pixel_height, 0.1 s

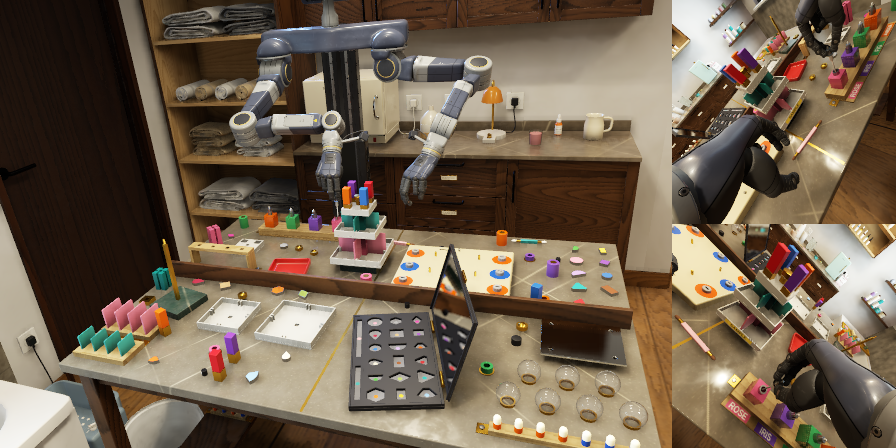R -54 606 1587, -2 100 -1, -18 -1 -98, 3, tips 14 36 124, 24 54 125, 6 54 125, -10 43 56, -22 42 51. L 188 619 1546, -4 100 -1, 77 3 64, 42, tips 15 -18 124, 23 -75 125, 6 -75 125, -10 -40 66, -22 -39 60. Base. Camera 752, -4 40 91, 100 9 0

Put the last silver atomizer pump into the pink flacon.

R336201125500500500497t501507498i499496498m500497498r500500500l501500500 L413197133500500500501t500501500m500500500r500499500l500500500 B500500500
